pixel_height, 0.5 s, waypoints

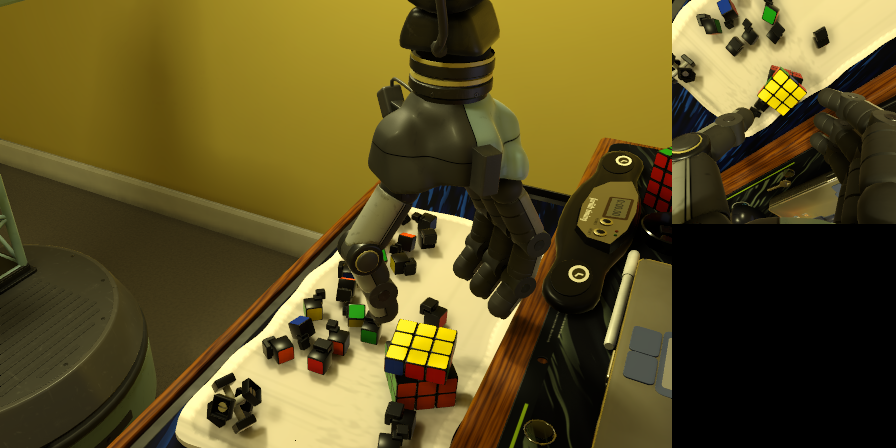R 84 353 458, 1 100 -3, 94 0 35, 71, tips 0 -48 176, 30 46 178, 0 46 178, -30 46 178. Camera 487, 0 53 85, 100 0 0

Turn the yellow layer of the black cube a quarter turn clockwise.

R425301113499415496501t500500500i500500501m500501500r500500500
